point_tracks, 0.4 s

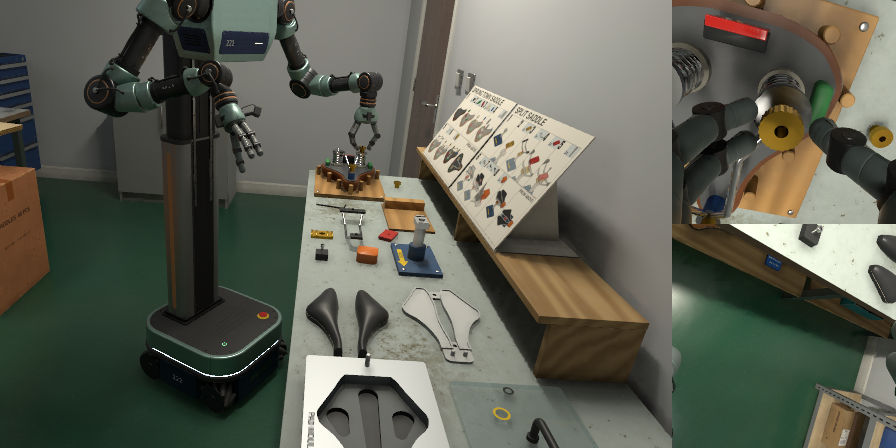R -228 -166 1286, 36 93 -1, 39 -16 -91, 126, tips 0 -75 146, 12 74 147, -12 74 147. L 102 -293 1868, -9 92 37, 97 -1 24, 32, tips 0 25 145, 12 -24 146, -12 -25 147. Base. Camera 557, 9 -92 -38
0: (230.4, 115.8, 1.288)
1: (240.7, 166.4, 1.352)
2: (253.7, 150.7, 1.220)
3: (0.000, -0.075, 0.146)
4: (0.012, 0.074, 0.147)
5: (-0.012, 0.074, 0.147)
10: (365.7, 112.9, 1.823)
11: (368.7, 145.2, 1.874)
12: (355.5, 144.8, 1.862)
13: (0.000, 0.025, 0.145)
14: (0.012, -0.024, 0.146)
15: (-0.012, -0.025, 0.147)
base: (0.000, 0.000, 0.000)

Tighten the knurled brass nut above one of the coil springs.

0: (230.4, 115.8, 1.288)
1: (240.7, 166.4, 1.353)
2: (253.7, 150.7, 1.220)
10: (365.9, 111.8, 1.822)
11: (368.4, 143.9, 1.877)
12: (356.2, 144.0, 1.857)
13: (0.000, 0.024, 0.146)
14: (0.012, -0.023, 0.147)
15: (-0.012, -0.024, 0.147)
